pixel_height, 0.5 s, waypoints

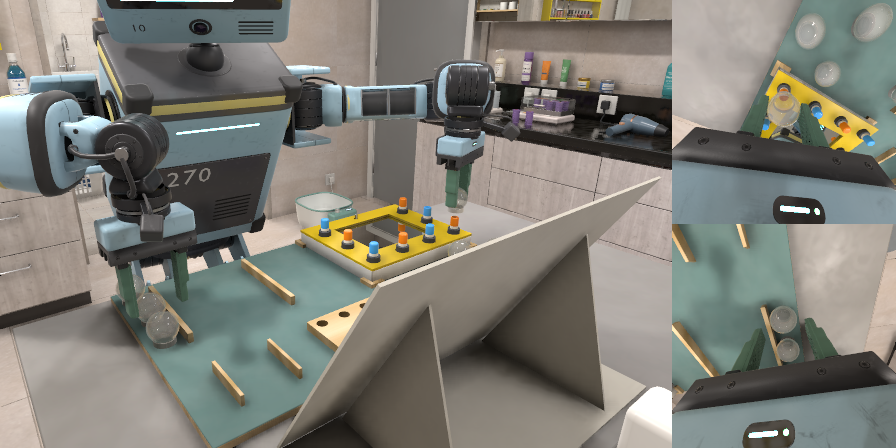R -240 339 588, 0 100 0, -77 0 -63, 57. L 233 304 914, 1 100 0, -59 1 -81, 42. Base. Camera 420, 0 37 93, 100 0 0

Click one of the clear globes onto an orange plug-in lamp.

R157298082 L456200109500500500489 B500500500
